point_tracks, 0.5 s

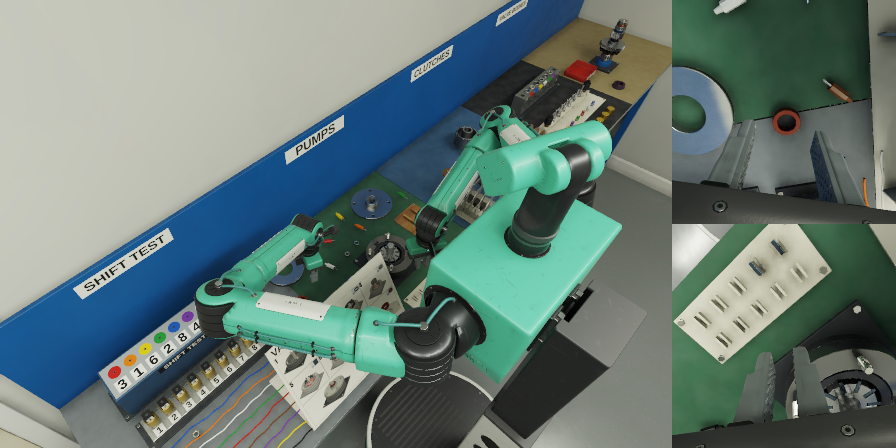R 270 125 1385, 2 64 77, -97 20 -14, 16. L -78 146 1351, 2 64 77, 40 70 -59, 45. Base. Camera 1273, -2 -64 -77
0: (425.7, 239.7, 1.293)
1: (425.8, 261.5, 1.388)
2: (415.1, 264.0, 1.383)
10: (307.2, 247.5, 1.259)
11: (313.7, 278.9, 1.332)
12: (306.0, 262.6, 1.371)
base: (0.000, 0.000, 0.000)

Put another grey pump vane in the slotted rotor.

0: (436.6, 269.7, 1.310)
1: (434.1, 287.0, 1.410)
2: (427.1, 293.9, 1.395)
